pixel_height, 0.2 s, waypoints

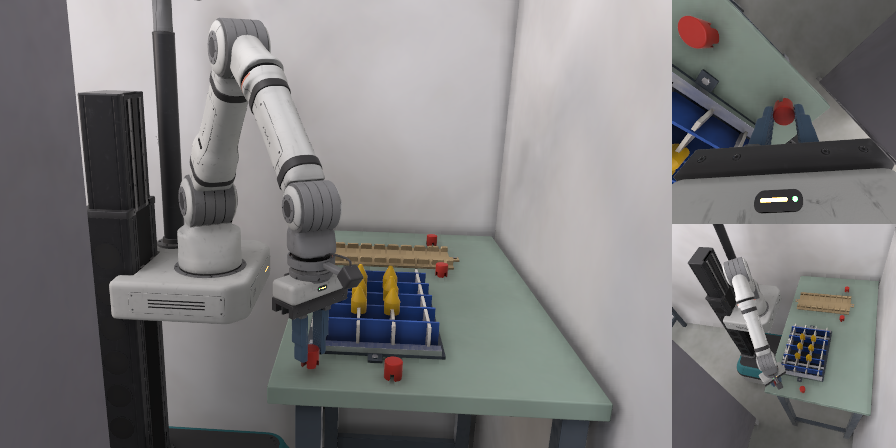R -29 418 781, 0 100 0, -70 0 -71, 27. Camera 458, 1 27 96, 100 -2 0

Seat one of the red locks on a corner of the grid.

R311324075500482500473
